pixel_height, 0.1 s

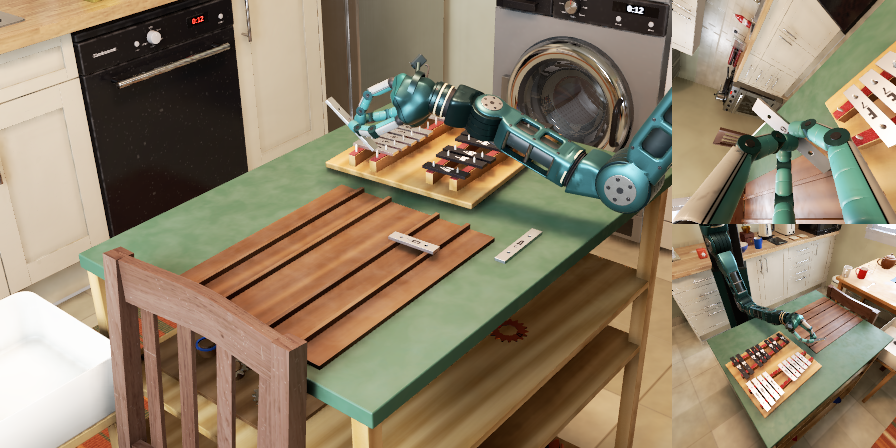R 8 662 1598, -86 39 33, 36 92 -15, 11, tips 0 10 142, 13 8 152, -15 8 152. Base. Camera 802, -2 48 87, 100 5 0

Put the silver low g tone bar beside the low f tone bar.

R368110135501492487489t500500500i476486484m524486483
